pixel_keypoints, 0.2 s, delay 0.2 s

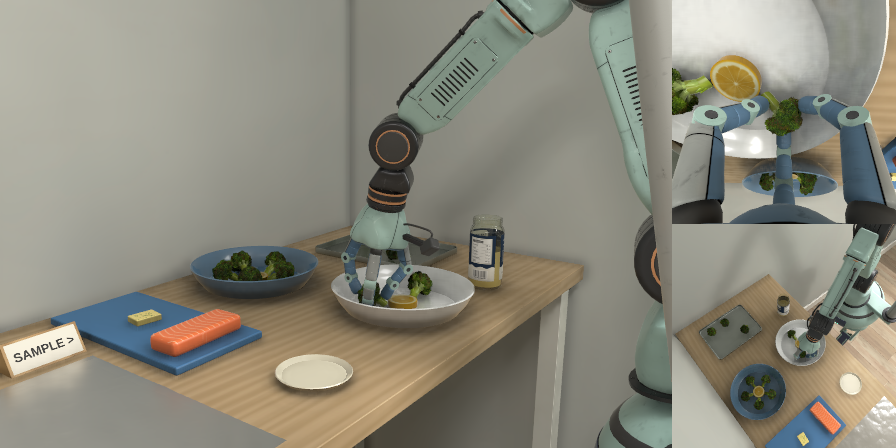R 55 109 1087, -13 92 37, -93 1 -36, 37, tips 0 -27 147, 23 13 147, -23 13 147. Base. Camera 1238, -1 -97 -23

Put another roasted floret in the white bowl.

R545497500553598502513601498t500493501i507503500m493503500
